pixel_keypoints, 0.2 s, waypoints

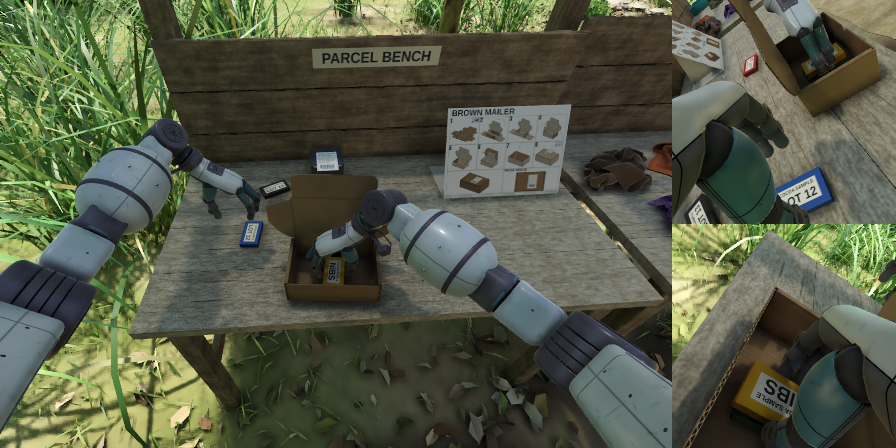R -6 127 882, 0 70 71, -100 -4 4, 51, tips 21 21 154, 30 92 155, 6 93 155. L -288 -31 915, 2 70 71, -100 3 0, 72, tips 21 -11 153, 30 -104 155, 5 -104 155. Base. Head 0 46. Camera 765, 0 -70 -72

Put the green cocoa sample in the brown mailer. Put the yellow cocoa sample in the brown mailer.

R496525501507570501487568501t501513498i500493499m500496499 L401427530395477528424475529t500500500i500499500m500500500 B500500500 E499500
